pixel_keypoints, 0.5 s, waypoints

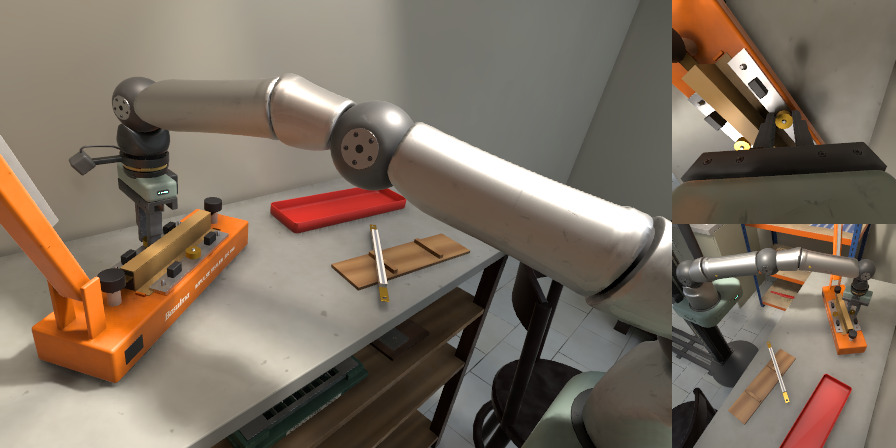R -314 24 713, -14 88 45, -71 -41 58, 24. Base. Camera 465, 13 -88 -45

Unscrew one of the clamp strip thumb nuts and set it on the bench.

R311419501322518524309518479 B500500500
